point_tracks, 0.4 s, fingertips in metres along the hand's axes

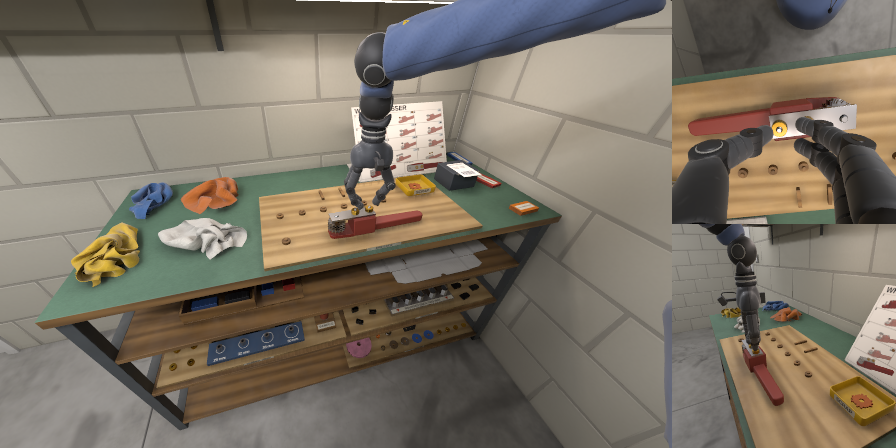R 93 -72 744, 0 79 61, -100 5 -6, 27, tips 0 -25 177, 15 24 178, -15 25 178. Camera 511, 0 -80 -60
0: (370.2, 159.9, 0.670)
1: (374.9, 198.2, 0.745)
2: (358.9, 198.9, 0.743)
3 thumb: (0.000, -0.025, 0.177)
4 index: (0.015, 0.024, 0.178)
5 middle: (-0.015, 0.025, 0.178)

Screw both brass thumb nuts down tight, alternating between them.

0: (373.0, 161.2, 0.677)
1: (374.9, 196.6, 0.763)
2: (364.1, 202.4, 0.738)
3 thumb: (0.000, -0.026, 0.177)
